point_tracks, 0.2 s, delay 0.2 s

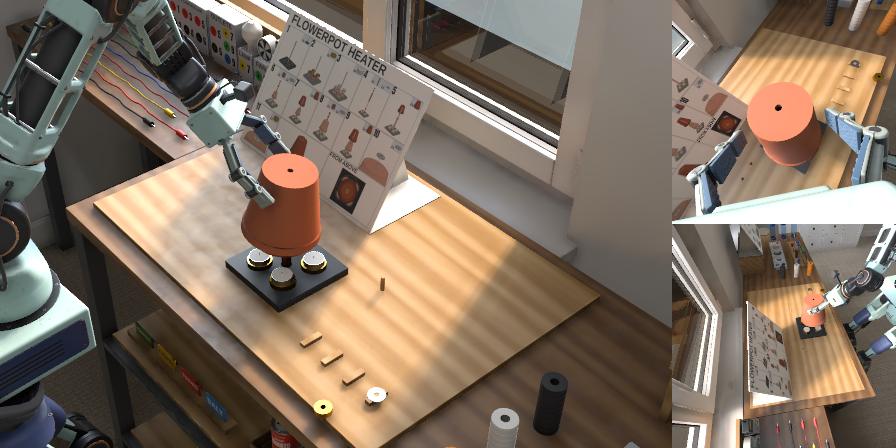R -103 -78 1702, 60 68 42, -16 62 -77, 128. Base. Camera 1217, 0 -78 -62
0: (229.0, 126.2, 1.652)
1: (283.1, 152.6, 1.759)
2: (265.5, 203.1, 1.645)
base: (0.000, 0.000, 0.000)

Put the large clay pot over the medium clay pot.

0: (250.8, 117.3, 1.634)
1: (287.6, 151.0, 1.756)
2: (269.5, 201.6, 1.642)
